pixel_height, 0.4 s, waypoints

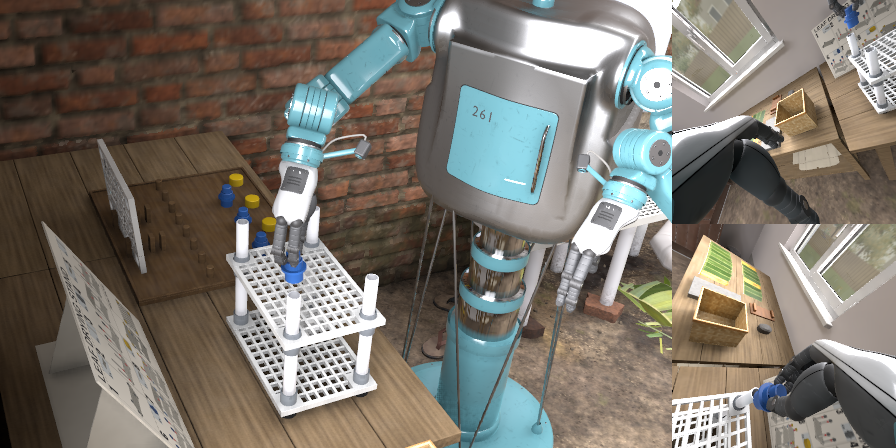R -14 714 1053, 0 100 2, -29 2 -96, 16, tips 15 30 125, 21 61 125, 4 61 126. L 430 728 1037, 0 100 0, 58 0 81, 96, tips 15 12 123, 21 -106 124, 4 -106 125. Base. Camera 1037, 4 53 85, 100 -7 0

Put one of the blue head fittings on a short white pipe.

R295266307499499500485t500510498i499496499m501493497 L578282310500500500500 B500500500
